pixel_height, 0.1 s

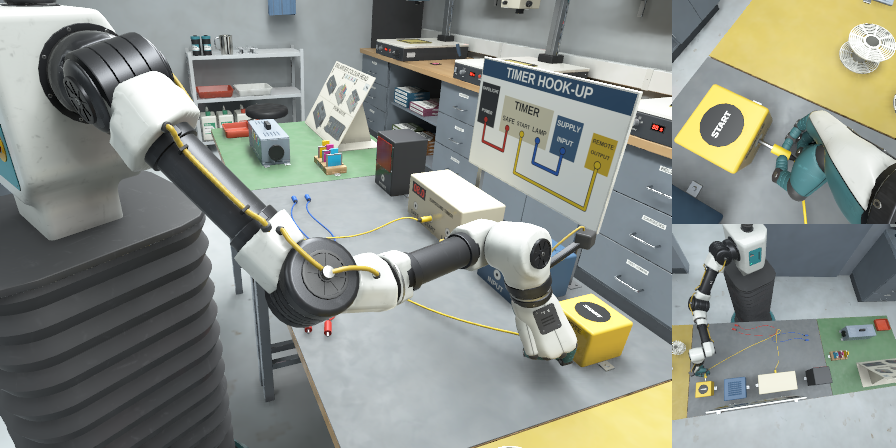R 360 536 606, 20 80 57, 37 48 -80, 2, tips 19 34 106, 18 57 108, 7 46 62, -10 43 56, -22 42 51. Base. Camera 567, 1 46 89, 100 -1 0

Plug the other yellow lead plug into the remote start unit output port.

R547338032500500500498t501510495i502489494m500500500r500501499l500500499 B500500500
